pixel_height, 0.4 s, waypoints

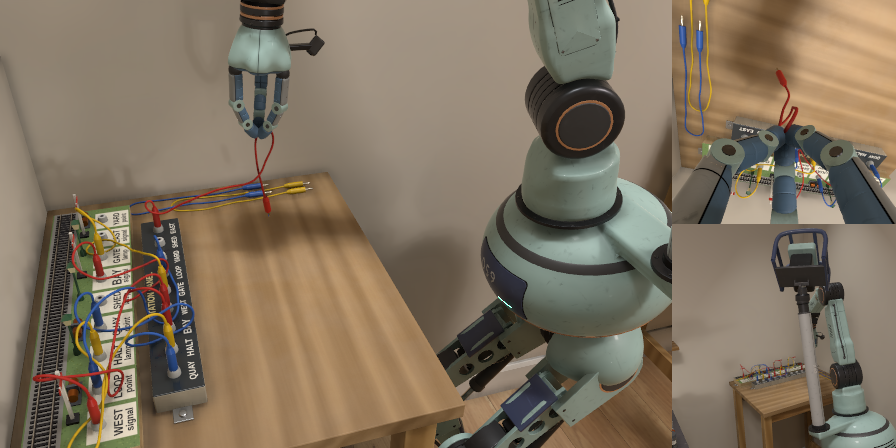R -115 396 862, -9 99 -6, 4 -5 -100, 0, tips 0 -6 148, 6 4 149, -5 3 149. Base. Camera 612, 0 55 83, 100 0 0

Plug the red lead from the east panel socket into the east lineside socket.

R282140187506501491502t500512494i484491490m515491490 B500500500
